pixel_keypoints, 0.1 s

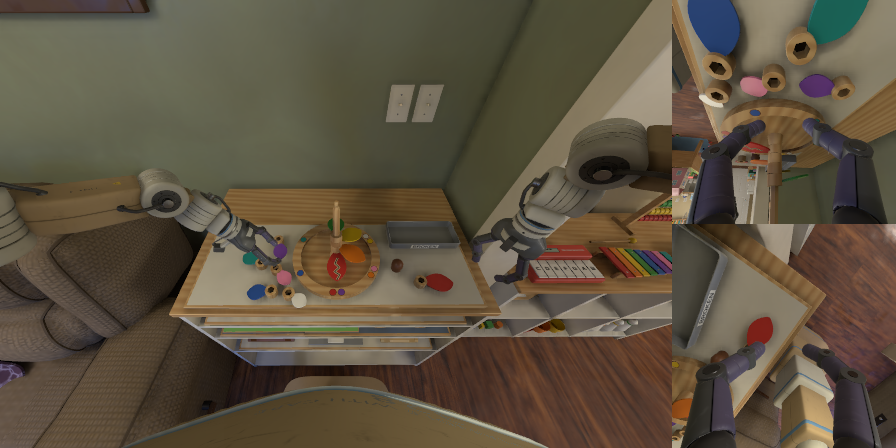R 364 103 535, 0 65 76, 52 65 -56, 43, tips 0 -30 146, 0 29 147. L -174 78 642, 47 45 76, -33 -71 62, 43, tips 0 30 146, 0 -30 147. Base. Head 0 49. Camera 634, 0 -66 -75

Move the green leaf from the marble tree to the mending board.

R681517501638546504663580497t500500500i500500500 L428509430453520450462540463t500501500i500499500 B500500500 E500500
